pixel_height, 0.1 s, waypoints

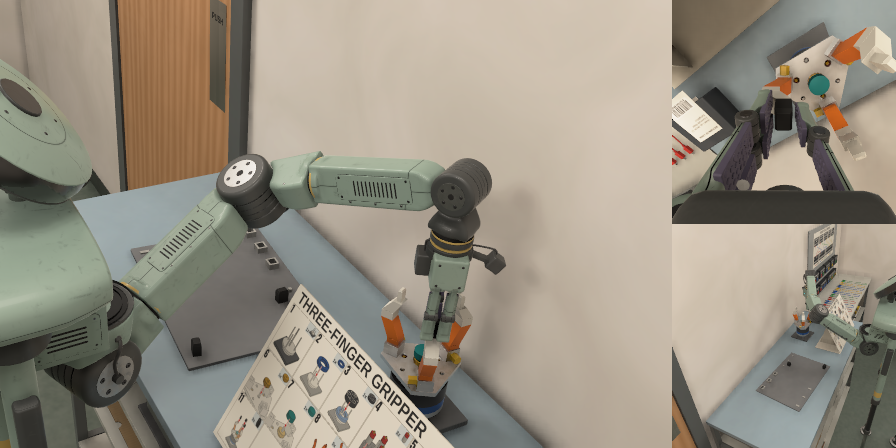R 223 772 989, 0 100 0, 4 0 100, 23. Base. Camera 1014, 5 52 85, 100 -9 0

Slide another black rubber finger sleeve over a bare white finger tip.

R435313261500500500500 B500500500
